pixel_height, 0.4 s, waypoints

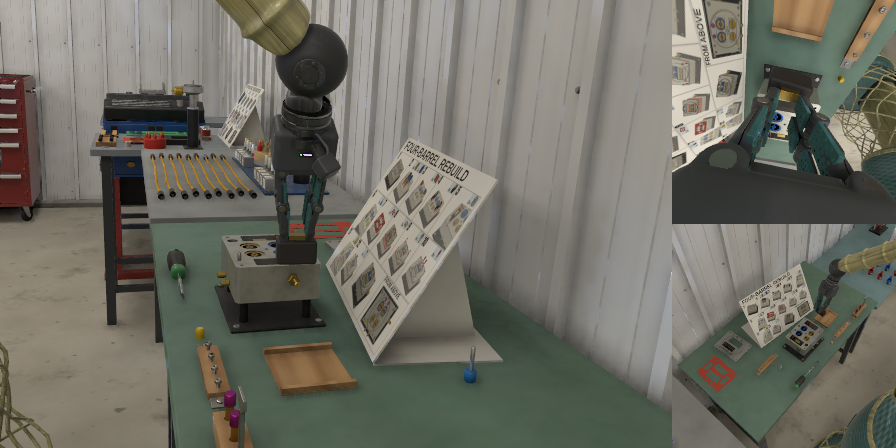R -44 225 879, -7 93 36, -98 0 -18, 23. Base. Camera 413, 1 26 97, 100 -6 0

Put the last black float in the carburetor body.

R274211175501487501477 B500500500
